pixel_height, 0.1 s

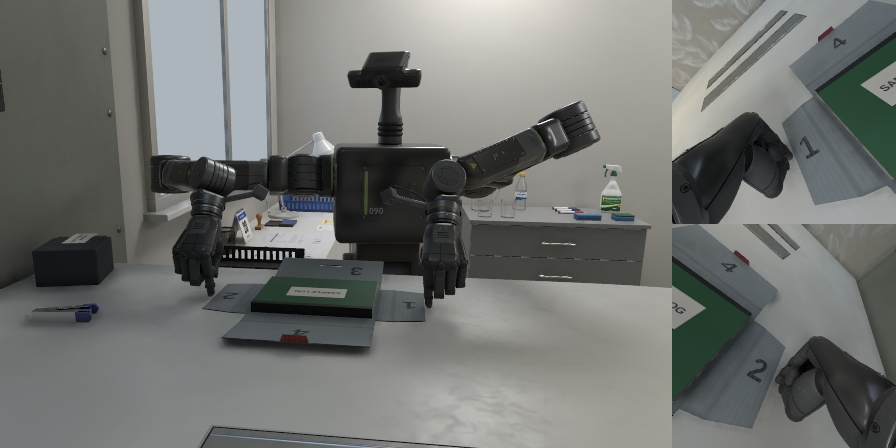R -236 333 952, 3 100 4, -13 4 -99, 0, tips 21 44 80, 18 47 124, 6 43 74, -10 40 66, -22 38 60. L 170 333 897, -2 100 4, 14 -4 99, 0, tips 21 -44 80, 18 -46 124, 6 -43 74, -10 -40 67, -22 -38 60. Camera 346, 0 21 98, 100 0 0

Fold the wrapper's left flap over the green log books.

R210290010501500500500t500500501i500502501m501500500r500500500l500500501 L428301011500500500500t501500500i500497501m500500500r500500500l500500500
